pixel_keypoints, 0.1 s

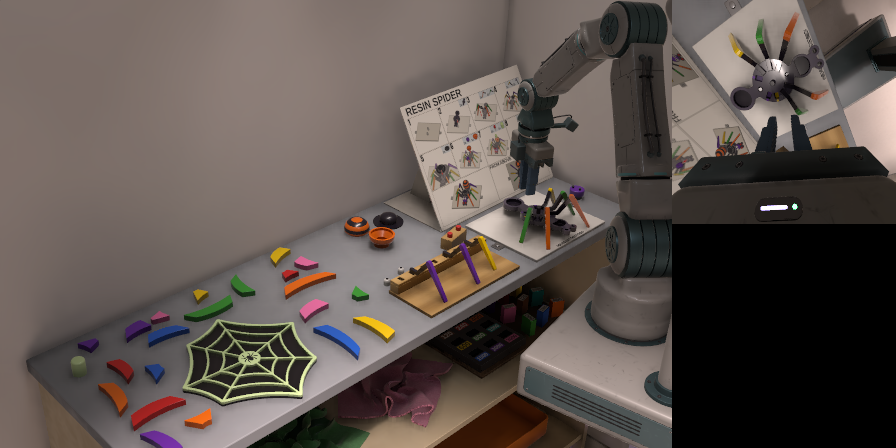R 430 -84 2134, 0 87 50, 32 48 -82, 20. Base. Camera 1108, 0 -87 -50

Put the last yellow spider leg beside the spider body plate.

R683379483677445484679458483 B500500500
